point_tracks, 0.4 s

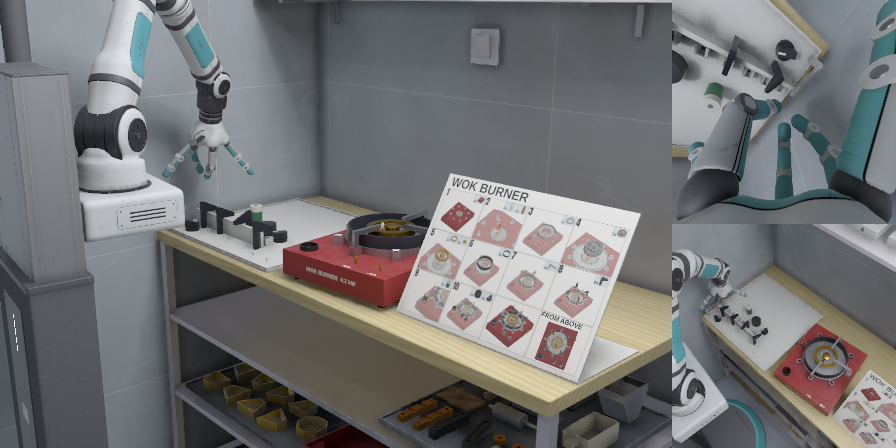R -346 -141 2164, -15 85 50, -34 -52 78, 20, tips 0 -18 146, 112 -37 129, 10 14 146, -10 15 147, -113 -36 129. Base. Camera 626, -1 -96 -28
0: (208.4, 129.1, 2.104)
1: (206.6, 173.6, 2.149)
2: (203.4, 166.6, 2.180)
3: (0.000, -0.018, 0.146)
4: (0.112, -0.037, 0.129)
5: (0.010, 0.014, 0.146)
6: (-0.010, 0.015, 0.147)
7: (-0.113, -0.036, 0.129)
base: (0.000, 0.000, 0.000)

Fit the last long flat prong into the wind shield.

0: (190.6, 135.7, 2.131)
1: (190.3, 179.0, 2.181)
2: (184.2, 171.8, 2.207)
4: (0.112, -0.036, 0.130)
7: (-0.112, -0.036, 0.130)
